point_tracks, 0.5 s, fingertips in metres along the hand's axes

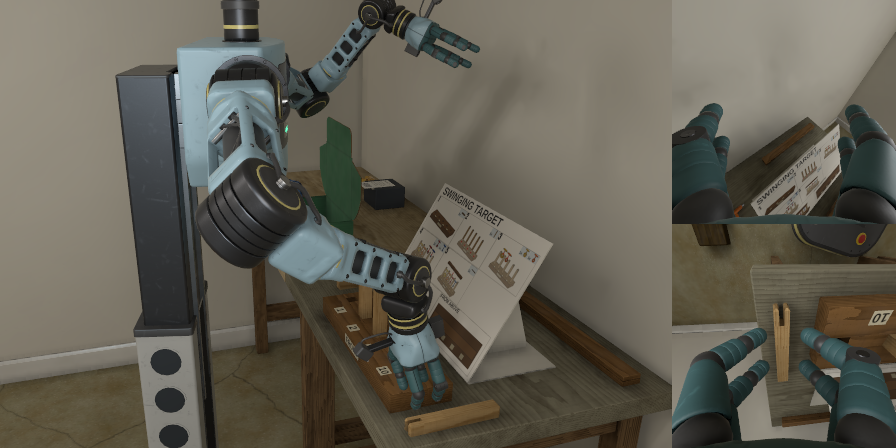R 134 264 1001, 18 86 48, -32 -41 85, 31, tips 19 -24 131, 19 24 131, -19 23 131, -19 -23 131. L 273 -361 1330, 82 51 -24, -40 22 -89, 112, tips 19 66 131, 19 -66 131, -19 -66 131, -19 66 131. Base. Camera 669, 0 -94 -33
0: (409.0, 329.2, 0.944)
1: (425.3, 397.3, 0.979)
2: (411.6, 377.1, 1.023)
3 thumb: (0.019, -0.024, 0.131)
4 index: (0.019, 0.024, 0.131)
5 middle: (-0.019, 0.023, 0.131)
6 ring: (-0.019, -0.023, 0.131)
10: (414.9, 29.5, 1.358)
11: (456.0, 53.5, 1.271)
12: (469.1, 54.9, 1.388)
13 thumb: (0.019, 0.066, 0.131)
14 index: (0.019, -0.066, 0.131)
15 middle: (-0.019, -0.066, 0.131)
16 ring: (-0.019, 0.066, 0.131)
base: (0.000, 0.000, 0.000)

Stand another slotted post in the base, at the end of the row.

0: (413.1, 347.5, 0.959)
1: (428.9, 413.9, 0.995)
2: (415.4, 393.3, 1.038)
3 thumb: (0.019, -0.023, 0.131)
4 index: (0.019, 0.023, 0.131)
5 middle: (-0.019, 0.024, 0.132)
6 ring: (-0.019, -0.024, 0.131)
